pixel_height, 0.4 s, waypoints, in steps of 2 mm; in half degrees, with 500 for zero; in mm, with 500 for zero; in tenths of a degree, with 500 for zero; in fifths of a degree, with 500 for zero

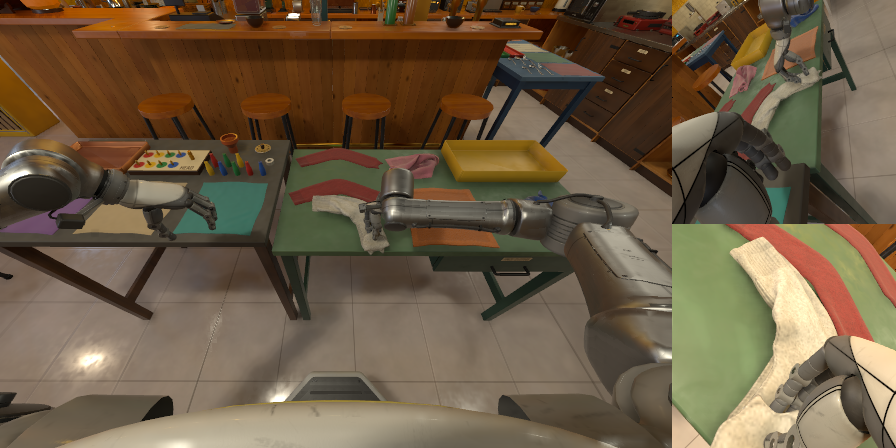R 123 585 448, 7 95 -30, -20 31 93, 15, tips 16 35 134, 25 66 135, 7 66 135, -11 67 131. L -342 415 329, 0 100 0, -87 0 -50, 69, tips 12 -8 134, 25 -94 135, 7 -93 135, -11 -94 131. Base. Head 0 50. Camera 1415, 0 77 64, 100 0 0

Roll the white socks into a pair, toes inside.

R372232415521500504506t500498500i500503500m500503500r500503500 L190229500500500500501t500500500i500500500m500500500r500500500 B500500500
